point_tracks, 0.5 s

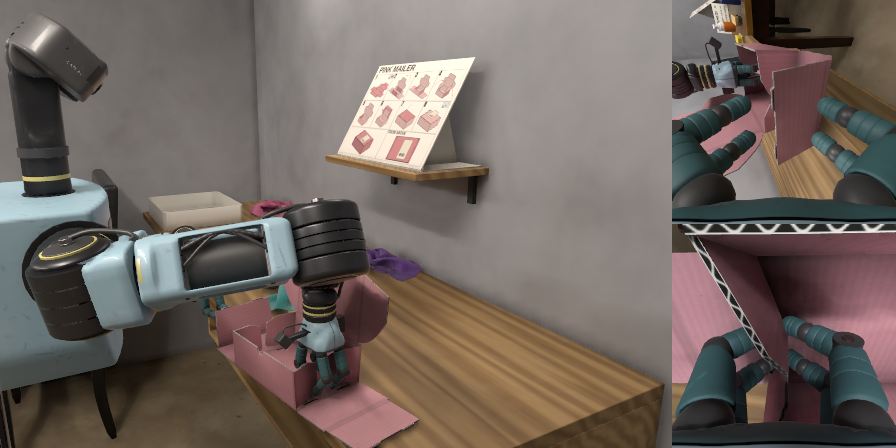R -27 294 972, 2 97 23, -63 -17 76, 0, tips 18 -8 127, 19 5 127, -19 6 127, -19 -8 128. L -238 176 1166, 57 58 -58, -26 80 55, 54, tips 19 35 118, 19 -35 118, -19 -35 118, -19 35 117. Base. Camera 528, 0 -97 -24
0: (318.9, 322.7, 0.944)
1: (323.7, 385.9, 0.965)
2: (317.0, 381.6, 0.980)
3: (0.018, -0.008, 0.127)
4: (0.019, 0.005, 0.127)
5: (-0.019, 0.006, 0.127)
6: (-0.019, -0.008, 0.128)
10: (203.1, 268.9, 1.235)
11: (224.1, 315.3, 1.186)
12: (229.1, 291.2, 1.145)
13: (0.019, 0.035, 0.118)
14: (0.019, -0.035, 0.118)
15: (-0.019, -0.035, 0.118)
16: (-0.019, 0.035, 0.117)
base: (0.000, 0.000, 0.000)

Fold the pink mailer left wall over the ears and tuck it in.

0: (319.3, 330.7, 0.947)
1: (323.7, 393.5, 0.968)
2: (317.1, 389.0, 0.983)
3: (0.018, 0.002, 0.124)
4: (0.019, -0.010, 0.119)
5: (-0.019, -0.010, 0.119)
6: (-0.019, 0.009, 0.119)
10: (212.4, 312.7, 1.231)
11: (238.1, 351.2, 1.158)
12: (238.4, 321.7, 1.132)
13: (0.019, 0.035, 0.119)
16: (-0.019, 0.036, 0.117)
